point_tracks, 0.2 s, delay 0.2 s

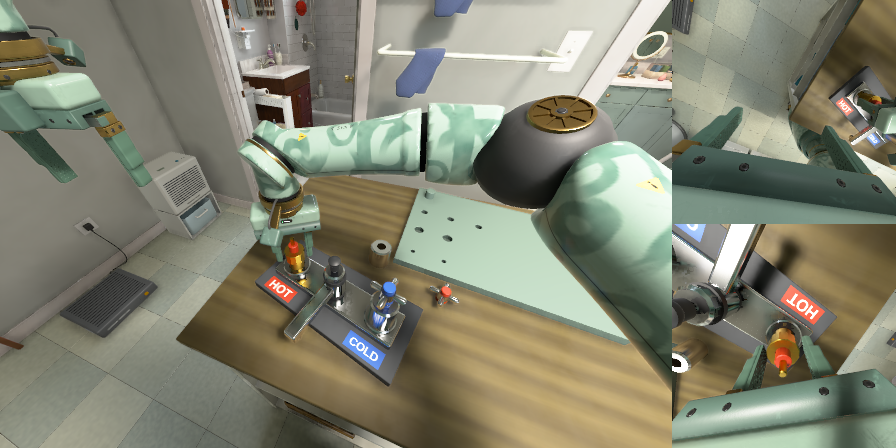R -85 57 457, 1 72 69, -98 16 -15, 49. L -339 -72 324, 0 73 68, 100 6 -6, 110. Base. Camera 442, 0 -73 -69
0: (283.2, 204.8, 0.374)
1: (310.1, 247.7, 0.462)
2: (275.9, 253.8, 0.451)
10: (20.8, 75.6, 0.242)
11: (143.0, 175.4, 0.320)
12: (59.0, 171.5, 0.328)
base: (0.000, 0.000, 0.000)

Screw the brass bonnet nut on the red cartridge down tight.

0: (283.7, 204.5, 0.374)
1: (298.6, 249.7, 0.458)
2: (288.6, 251.4, 0.455)
10: (21.1, 75.5, 0.242)
11: (143.3, 175.4, 0.320)
12: (59.3, 171.4, 0.328)
